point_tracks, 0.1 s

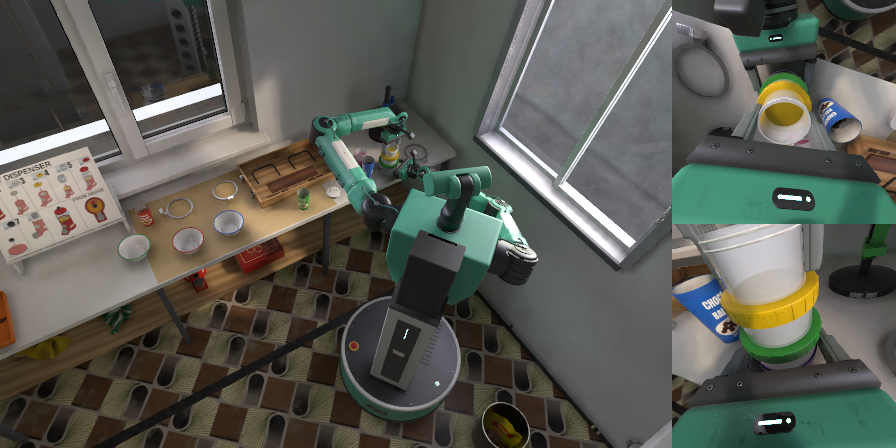R 251 -282 2214, -77 -27 58, 60 -63 50, 87. L 252 -344 2135, -3 59 80, -80 46 -38, 65. Base. Camera 1618, 3 -60 -80
0: (409.0, 169.0, 2.145)
1: (381.3, 170.4, 2.188)
2: (393.4, 157.8, 2.241)
10: (393.1, 128.8, 2.039)
11: (382.6, 152.2, 2.119)
12: (396.4, 144.8, 2.151)
base: (0.000, 0.000, 0.000)

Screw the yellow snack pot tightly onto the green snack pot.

0: (409.0, 169.0, 2.145)
1: (381.6, 170.2, 2.190)
2: (393.0, 158.2, 2.241)
10: (393.1, 129.2, 2.041)
11: (381.0, 149.5, 2.133)
12: (398.1, 148.1, 2.142)
